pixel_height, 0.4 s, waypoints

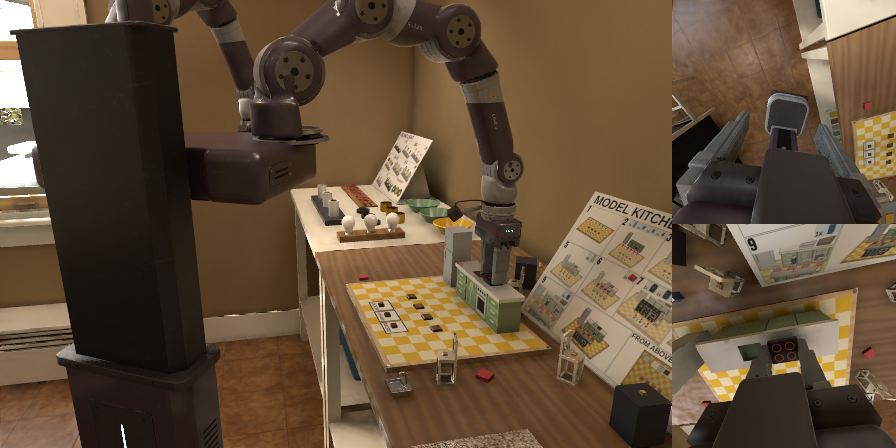R 320 384 928, 0 100 0, 17 0 -98, 39. L -218 237 1284, 0 100 0, 94 0 -34, 94. Base. Camera 493, -1 28 96, 100 2 0

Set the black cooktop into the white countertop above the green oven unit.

R492276101500499500489 L257176256500500500500 B500500500
